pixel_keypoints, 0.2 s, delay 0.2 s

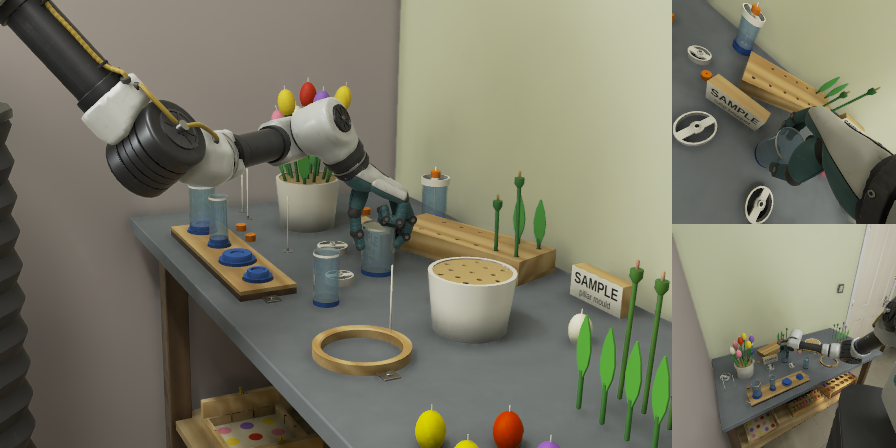R 67 26 1554, -2 96 29, 91 -10 40, 45, tips 15 18 124, 24 78 125, 5 77 125, -10 40 62, -21 40 56. Base. Camera 523, 1 -96 -29

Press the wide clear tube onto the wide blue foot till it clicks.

R541412499526523501553517498t502531491i498482497m501483495r500500496l500501497 B500500500
